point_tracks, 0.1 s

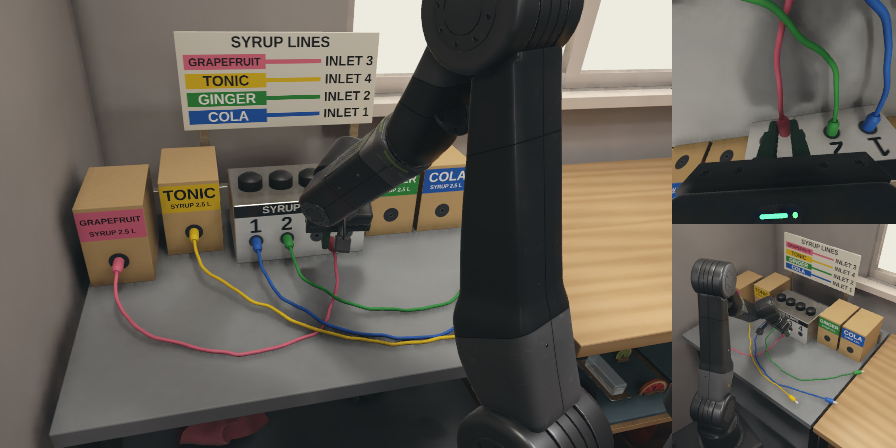R -7 33 939, -11 52 85, -99 3 -14, 16. Camera 575, 5 -86 -51
0: (338.5, 205.2, 0.838)
1: (340.9, 240.2, 0.942)
2: (321.7, 240.9, 0.937)

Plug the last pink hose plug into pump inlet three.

0: (332.8, 209.7, 0.843)
1: (328.8, 244.2, 0.946)
2: (318.5, 245.1, 0.942)
